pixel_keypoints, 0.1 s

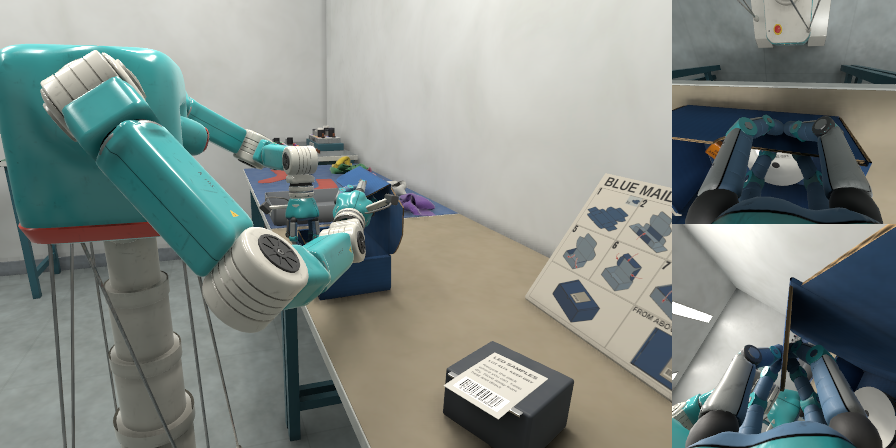R 51 -72 961, 19 -52 84, -26 79 55, 0, tips 0 -7 122, 8 0 123, 0 7 122, -8 0 123. L -78 61 1080, 3 99 16, -86 -5 50, 3, tips 0 9 119, 9 0 119, 0 -8 118, -8 0 118. Base. Camera 1229, 0 -96 -29

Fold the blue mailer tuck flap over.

R522507513526453507525461504t500520485i472499478m500474478r529498475 L465464501464536499470536503t500491494i481499486m500519486r518498487 B500500500
